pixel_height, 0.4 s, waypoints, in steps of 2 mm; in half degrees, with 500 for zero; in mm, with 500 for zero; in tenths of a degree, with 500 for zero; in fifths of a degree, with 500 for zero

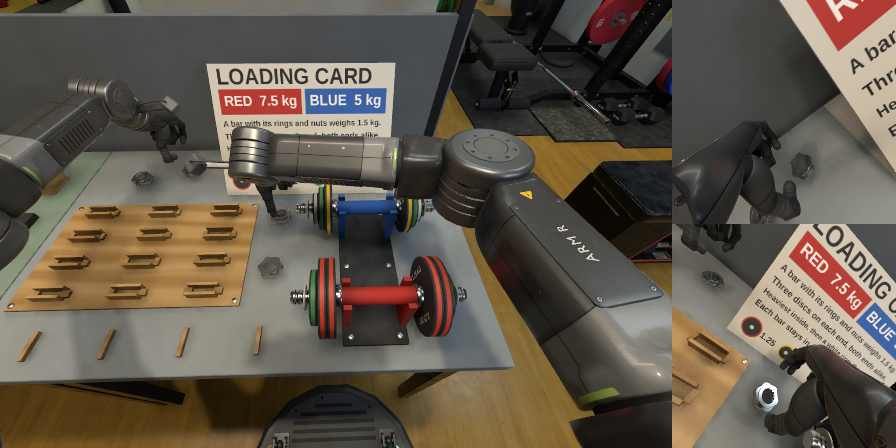R -135 449 424, 1 100 0, -3 0 100, 68, tips 15 5 124, 24 88 126, 6 88 125, -10 40 66, -21 39 60. L -399 441 577, 0 100 -1, 2 -1 -100, 31, tips 16 -15 108, 16 -79 108, 6 -43 74, -10 -40 66, -21 -39 59. Base. Head -2 47. Camera 1323, 0 79 61, 100 -1 0

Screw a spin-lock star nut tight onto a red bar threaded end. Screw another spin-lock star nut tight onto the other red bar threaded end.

R274197437501500500499t500500500i500500500m500500500r500500500l500501500 L181151436501499501501t500500500i500500500m500500500r500500499l499500500 B500500500
